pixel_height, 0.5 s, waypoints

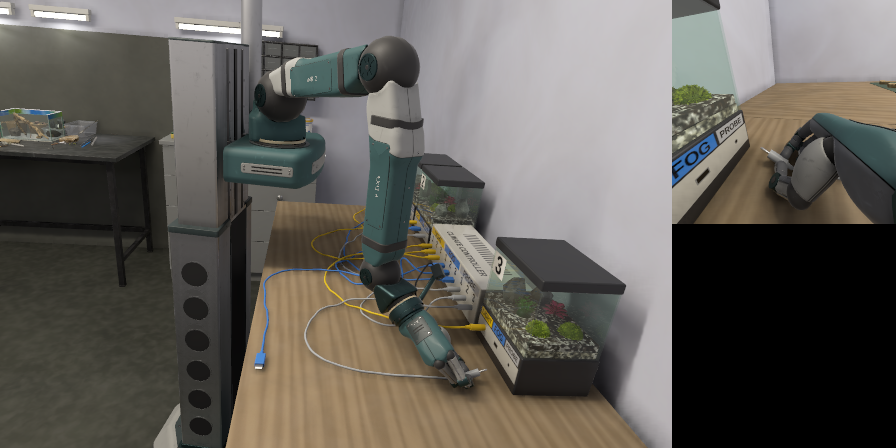R 261 488 596, 71 70 -11, -6 -9 -99, 0, tips 18 35 106, 19 55 108, 7 45 62. Base. Camera 491, 3 35 94, 100 -8 0

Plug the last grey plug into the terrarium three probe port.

R468381000501500499500t502521486i504480485m500500501 B500500500
